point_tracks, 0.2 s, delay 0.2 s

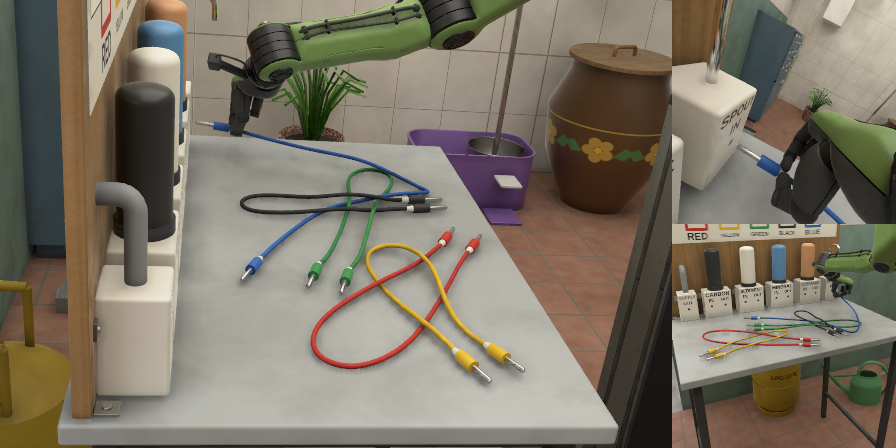R -171 -155 1518, -28 81 51, -10 -55 83, 0, tips 18 34 107, 19 51 109, 6 45 62, -10 43 56. Base. Camera 1317, 9 -91 -41
0: (249.3, 65.5, 1.456)
1: (232.9, 133.2, 1.509)
2: (232.8, 127.6, 1.526)
3: (0.018, 0.034, 0.107)
4: (0.019, 0.051, 0.109)
5: (0.006, 0.045, 0.062)
6: (-0.010, 0.043, 0.056)
base: (0.000, 0.000, 0.000)

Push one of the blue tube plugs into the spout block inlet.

0: (241.0, 64.8, 1.459)
1: (224.6, 133.2, 1.508)
2: (224.5, 127.9, 1.525)
3: (0.018, 0.042, 0.102)
4: (0.021, 0.041, 0.102)
